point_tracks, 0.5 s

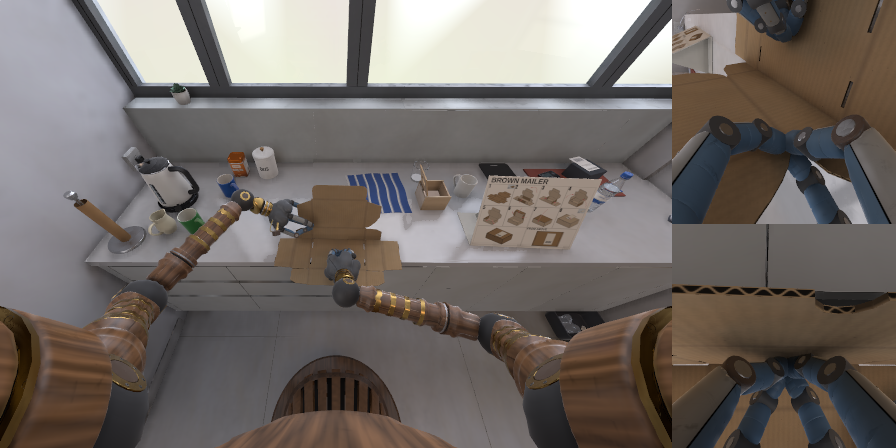R 19 131 925, -4 -24 97, -72 -66 -19, 0, tips 0 -5 178, 8 5 179, -2 12 181, -11 3 180. L -106 4 949, 84 33 43, -31 94 -11, 2, tips 0 12 172, 10 2 170, -2 -10 170, -11 0 172. Base. Head 0 52. Camera 827, 0 -62 -78
0: (341.4, 267.4, 0.808)
1: (341.2, 256.3, 0.926)
2: (337.8, 253.2, 0.923)
3: (0.000, -0.005, 0.178)
4: (0.008, 0.005, 0.179)
5: (-0.002, 0.012, 0.181)
6: (-0.011, 0.003, 0.180)
10: (283.4, 214.2, 0.897)
11: (309.1, 226.5, 0.948)
12: (310.9, 221.4, 0.950)
13: (0.000, 0.012, 0.172)
14: (0.010, 0.002, 0.170)
15: (-0.002, -0.010, 0.170)
16: (-0.011, 0.000, 0.172)
base: (0.000, 0.000, 0.000)
head: (-0.001, 0.900)

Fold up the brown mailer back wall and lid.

0: (341.0, 267.8, 0.816)
1: (341.0, 257.1, 0.934)
2: (337.5, 254.0, 0.930)
3: (0.000, 0.020, 0.160)
4: (-0.030, 0.000, 0.149)
5: (0.000, -0.030, 0.148)
6: (0.030, 0.000, 0.148)
10: (284.3, 220.3, 0.875)
11: (309.6, 232.8, 0.933)
12: (311.8, 228.8, 0.929)
13: (0.000, 0.003, 0.165)
14: (-0.007, 0.000, 0.159)
15: (0.002, 0.007, 0.158)
16: (0.007, 0.000, 0.158)
base: (0.000, 0.000, -0.001)
